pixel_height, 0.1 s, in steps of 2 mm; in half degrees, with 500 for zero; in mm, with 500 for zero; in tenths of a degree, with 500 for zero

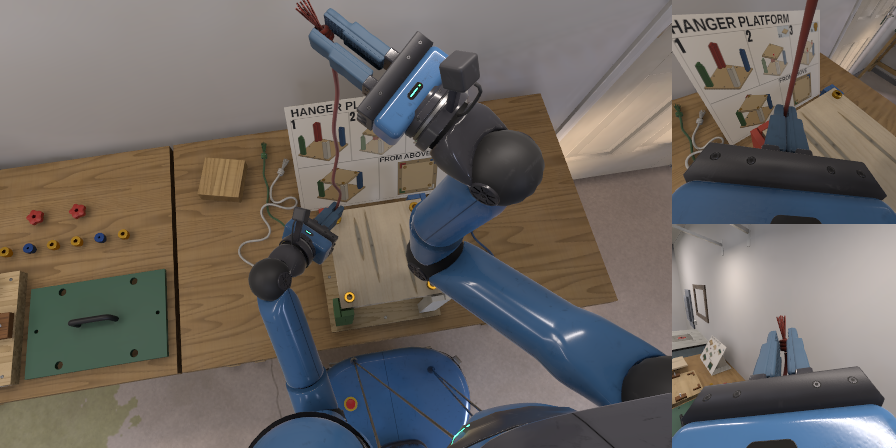R -10 356 331, -78 -18 60, 62 -29 73, 14. L -8 854 330, 51 44 74, 82 0 -57, 5. Base. Camera 1940, -1 94 33, 100 1 0

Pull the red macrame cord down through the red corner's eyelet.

R328037790500499499497 L335211541500500500495 B500500500
